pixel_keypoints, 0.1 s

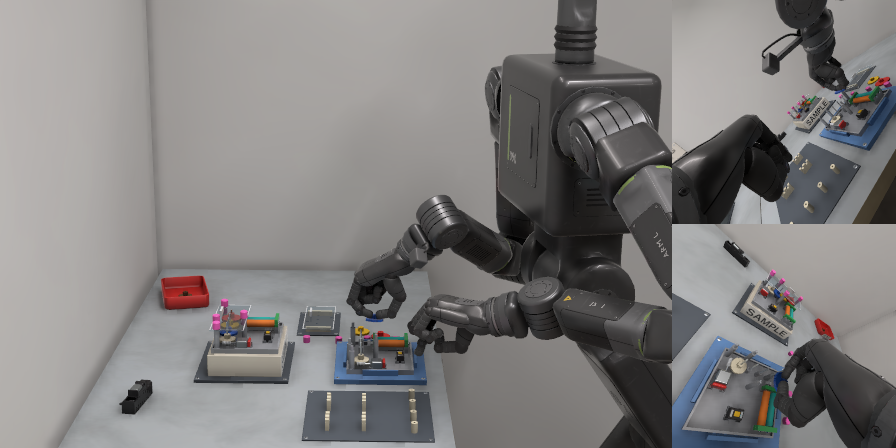R 66 167 1960, -4 92 39, -96 -13 23, 0, tips 18 36 106, 19 55 108, 7 45 65, -10 43 57, -22 41 52. L 133 197 1740, -55 74 38, 71 66 -27, 0, tips 21 -44 80, 17 -48 125, 6 -44 74, -10 -40 66, -22 -39 59. Base. Camera 762, 0 -96 -27

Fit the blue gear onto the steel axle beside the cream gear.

R528564485532659485518656486t501504498i501496498m500500500r500499501l500500500 L629604500t500500499i500500500m500500500r500500500l500500500 B500500500
